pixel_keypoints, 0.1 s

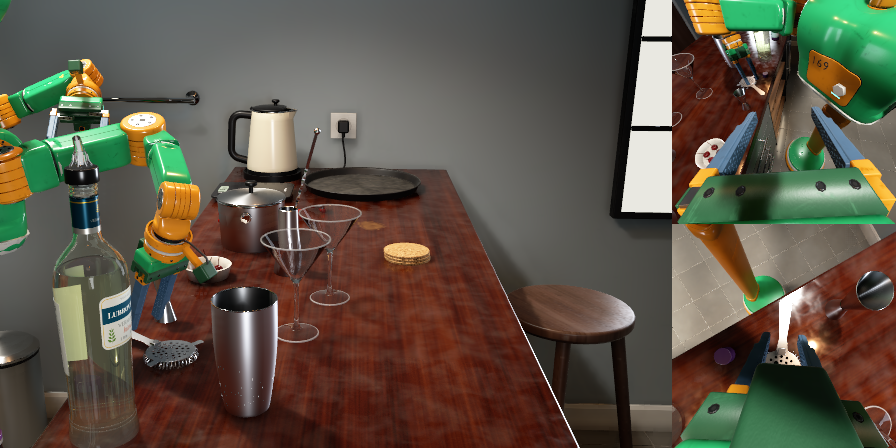R -304 147 1234, -33 79 51, 60 -24 76, 40. L -496 -141 1471, 12 74 -66, -98 -2 -19, 80. Camera 553, 1 -96 -29

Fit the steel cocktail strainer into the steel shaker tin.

R325571510294664509323646509 L247328500213387500268390500
